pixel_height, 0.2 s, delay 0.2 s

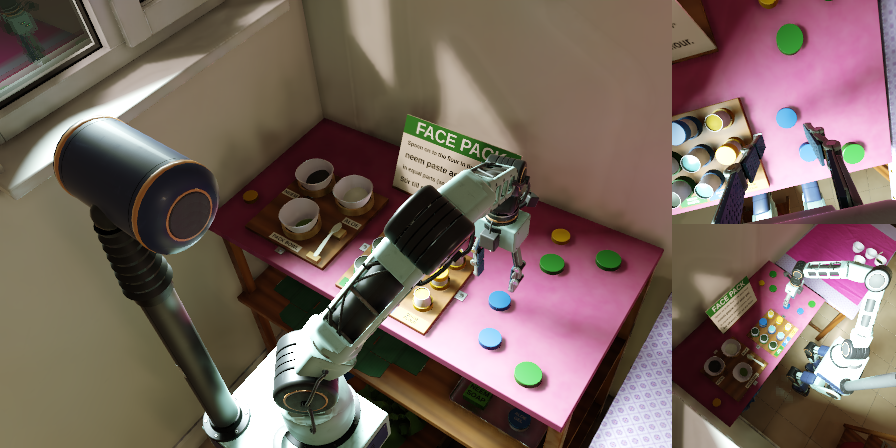R 198 1054 817, 0 100 -1, 78 -1 -63, 68. Base. Camera 1146, -10 72 69, 99 13 0

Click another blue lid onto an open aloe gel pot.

R499286048500500499500 B500500500
